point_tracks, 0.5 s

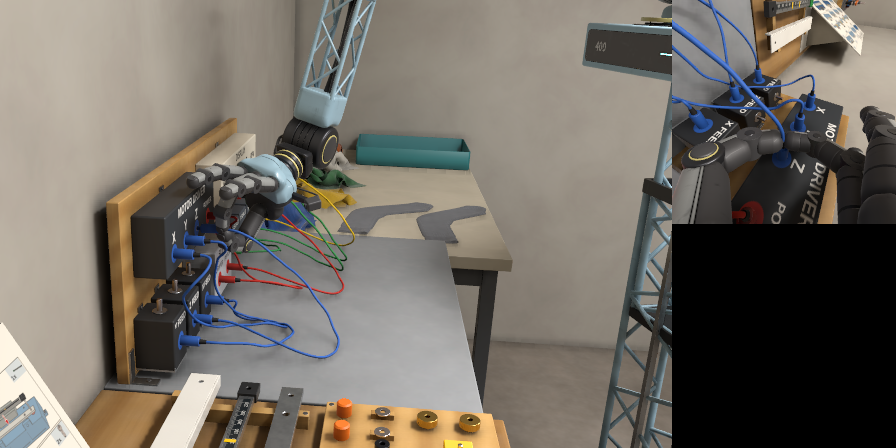R -184 14 1110, -49 59 -64, -1 -73 -68, 0, tips 0 -13 156, 30 100 174, 0 9 158, -30 98 175. Base. Camera 529, 4 -95 -30
0: (261.6, 189.4, 1.187)
1: (220.1, 236.5, 1.117)
2: (218.6, 227.4, 1.104)
3: (0.000, -0.013, 0.156)
4: (0.030, 0.100, 0.174)
5: (0.000, 0.009, 0.158)
6: (-0.030, 0.098, 0.175)
base: (0.000, 0.000, 0.000)

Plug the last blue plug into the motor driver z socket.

0: (255.1, 188.7, 1.188)
1: (213.3, 235.7, 1.118)
2: (211.7, 226.5, 1.105)
3: (0.000, 0.008, 0.142)
4: (0.030, 0.095, 0.176)
5: (0.000, -0.025, 0.131)
6: (-0.030, 0.094, 0.176)
